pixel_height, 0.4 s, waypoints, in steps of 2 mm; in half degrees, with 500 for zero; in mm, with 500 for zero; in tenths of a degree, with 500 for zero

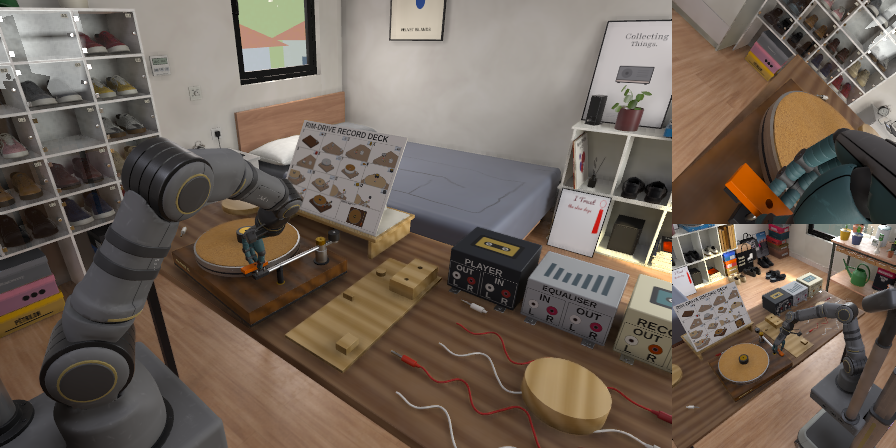R -198 500 814, -1 100 -2, -69 1 72, 15, tips 13 26 104, 17 54 105, 3 54 105. Base. Camera 1417, -1 44 90, 100 2 0

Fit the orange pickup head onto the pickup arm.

R256263457503498500485t502516495i500490497m500494498 B500500500
